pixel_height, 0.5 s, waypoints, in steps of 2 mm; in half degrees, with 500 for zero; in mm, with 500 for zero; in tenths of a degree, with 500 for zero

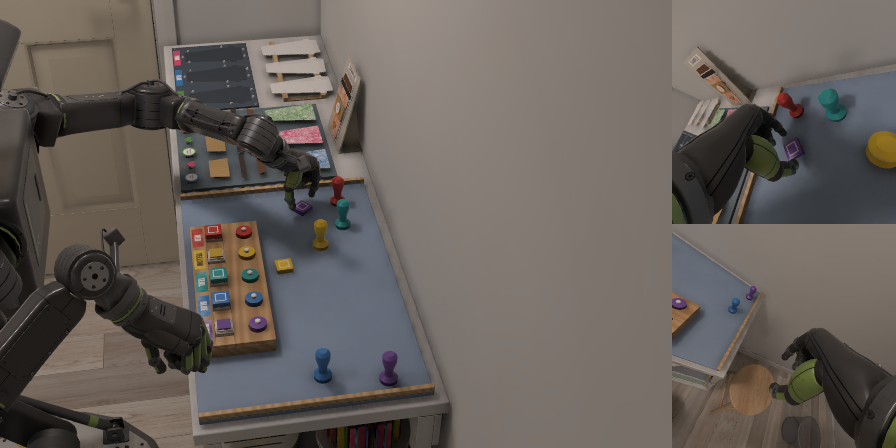R -210 1018 950, 0 100 0, 100 0 4, 27, tips 15 18 124, 15 76 126, 6 43 74, -10 40 66, -22 39 59. L -56 1203 1600, 0 100 0, -66 0 -75, 26, tips 14 -18 125, 15 -75 126, 7 -43 74, -10 -40 66, -21 -39 59. Base. Camera 2046, 1 62 78, 100 -1 0

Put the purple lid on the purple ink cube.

R180364514500500500499t500500500i501500500m500500499r500500500l500500500 L302202414501503499501t500500500i499500500m500500500r500500500l500500500 B500500500
